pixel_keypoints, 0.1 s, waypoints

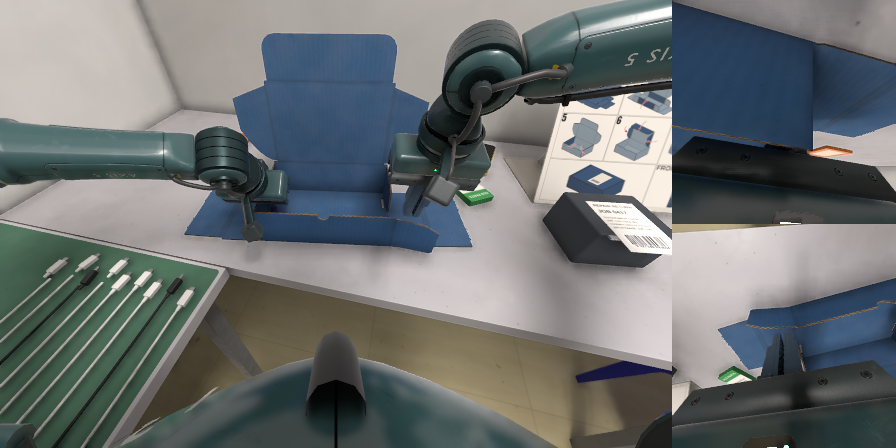R 122 -26 406, -4 54 84, -100 -9 1, 3. L -136 -45 528, 4 18 98, -100 -4 4, 3. Base. Head 0 45. Camera 366, 0 -71 -71

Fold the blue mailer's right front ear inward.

R605409496580505474568503473 L413440505431468504438468505 B500500500 E501500
